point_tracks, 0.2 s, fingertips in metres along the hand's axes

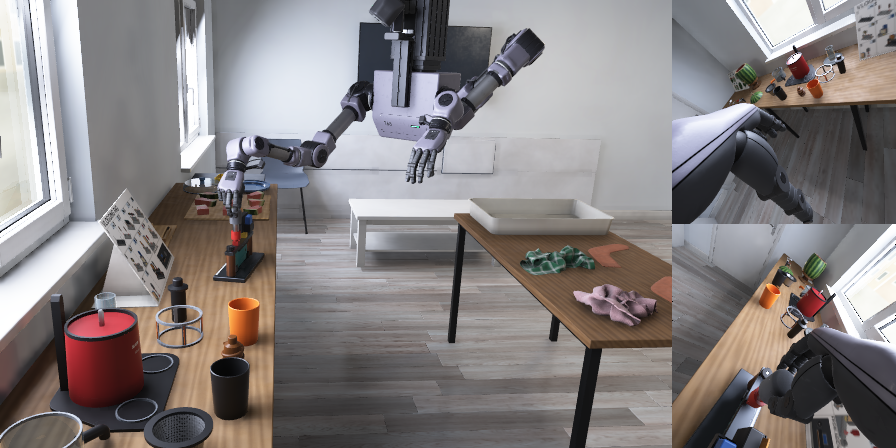R -336 -40 1975, -4 96 28, -13 28 -95, 34, tips 15 21 124, 22 69 125, 5 70 125, -12 43 56, -28 40 51. L 250 -142 1717, -3 96 28, 62 -20 76, 96, tips 15 12 123, 26 -105 124, 5 -106 125, -16 -106 122, -40 -102 103. Base. Camera 743, 3 -96 -28
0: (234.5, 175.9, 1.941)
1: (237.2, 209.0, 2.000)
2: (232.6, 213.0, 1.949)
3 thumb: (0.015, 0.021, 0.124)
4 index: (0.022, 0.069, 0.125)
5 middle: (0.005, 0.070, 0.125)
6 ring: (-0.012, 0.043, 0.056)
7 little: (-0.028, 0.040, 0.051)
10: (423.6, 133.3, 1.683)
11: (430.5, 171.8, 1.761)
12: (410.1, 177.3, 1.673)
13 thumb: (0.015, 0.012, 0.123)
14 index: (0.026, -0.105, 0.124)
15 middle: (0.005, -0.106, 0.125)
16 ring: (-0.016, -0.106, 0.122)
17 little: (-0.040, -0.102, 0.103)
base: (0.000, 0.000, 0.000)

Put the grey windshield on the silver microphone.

0: (234.6, 175.9, 1.941)
1: (237.4, 208.9, 2.001)
2: (232.7, 213.1, 1.949)
3 thumb: (0.015, 0.020, 0.124)
4 index: (0.023, 0.071, 0.125)
5 middle: (0.005, 0.071, 0.125)
7 little: (-0.027, 0.039, 0.051)
